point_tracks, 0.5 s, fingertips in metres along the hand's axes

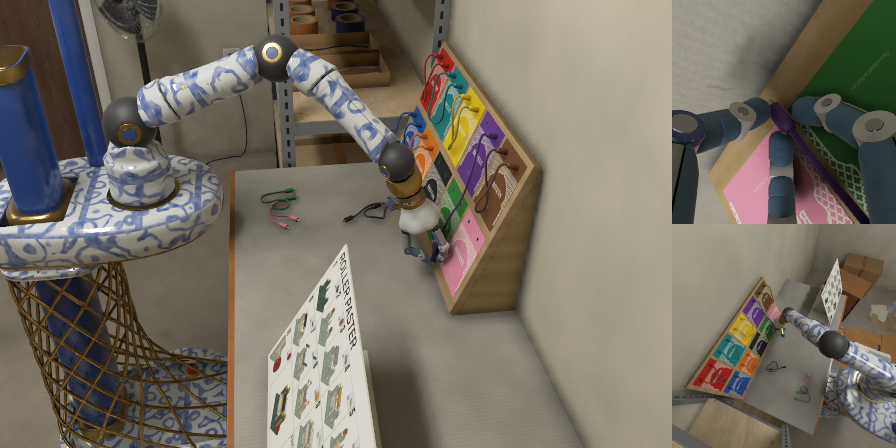R 217 66 1487, 38 76 53, 91 -40 -8, 18, tips 0 -19 146, 15 6 146, -14 6 147. Base. Camera 963, -1 -82 -57
0: (416.4, 211.1, 1.423)
1: (425.8, 256.2, 1.489)
2: (441.8, 249.4, 1.486)
3 thumb: (0.000, -0.019, 0.146)
4 index: (0.015, 0.006, 0.146)
5 middle: (-0.014, 0.006, 0.147)
base: (0.000, 0.000, 0.000)

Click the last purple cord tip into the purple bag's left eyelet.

0: (417.4, 211.8, 1.425)
1: (424.3, 257.8, 1.492)
2: (444.9, 249.0, 1.487)
4 index: (0.014, 0.017, 0.147)
5 middle: (-0.015, 0.020, 0.147)
